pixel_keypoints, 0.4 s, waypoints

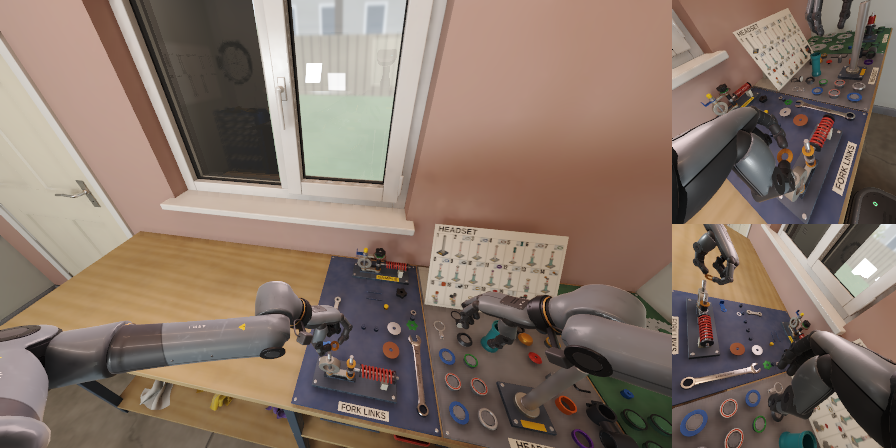R 331 246 513, -1 81 58, -53 -50 69, 39, tips 17 19 124, 26 74 125, 6 75 125, -15 74 121. L -4 308 567, 18 93 31, -73 34 -60, 8, tips 17 -29 108, 25 -62 109, 6 -45 63, -14 -43 56. Base. Camera 729, 0 -82 -58

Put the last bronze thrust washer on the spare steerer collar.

R665611501657677496629641505t500500500i500501500m500499500r500500500 L482632505489692509495684500t502496499i500504498m500500501r500500501 B500500500
